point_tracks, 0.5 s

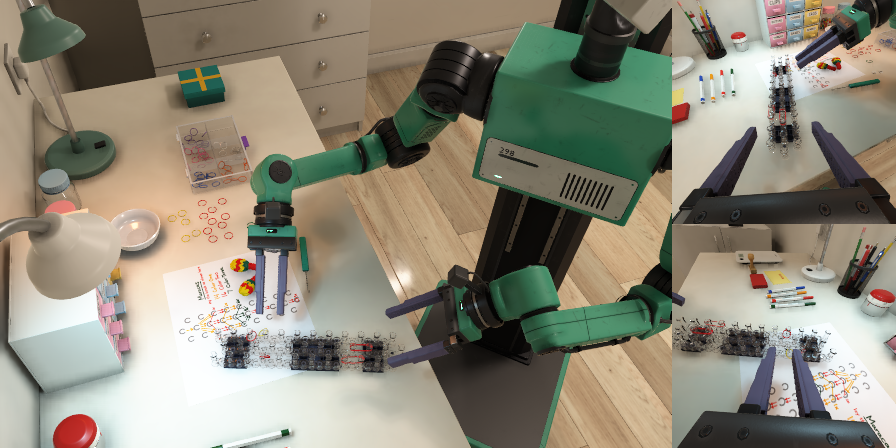R -111 141 1041, -2 99 -16, -100 -2 1, 23. L 96 181 998, -83 36 43, 2 -74 67, 80. Camera 931, 1 -67 -74
0: (271.9, 236.0, 1.060)
1: (281.9, 306.7, 1.041)
2: (256.5, 306.2, 1.041)
10: (462.0, 312.5, 0.946)
11: (392.8, 309.0, 1.031)
12: (395.6, 362.6, 0.965)

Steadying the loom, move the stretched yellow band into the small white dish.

0: (269.6, 241.7, 1.067)
1: (279.5, 312.0, 1.048)
2: (254.3, 311.5, 1.048)
10: (444.1, 321.9, 0.964)
11: (377.5, 317.8, 1.049)
12: (379.3, 371.0, 0.983)
